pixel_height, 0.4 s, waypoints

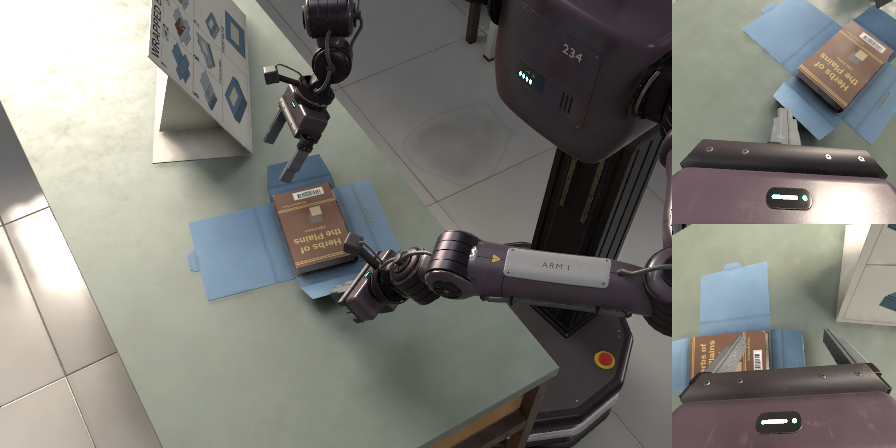R -125 1138 1052, -49 82 -29, -30 16 94, 110. L -17 1162 769, -56 75 36, 54 0 84, 0. Base. Camera 1213, -2 79 62, 100 2 0

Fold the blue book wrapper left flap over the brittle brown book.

R276159075494500495500 L342297043502533502501
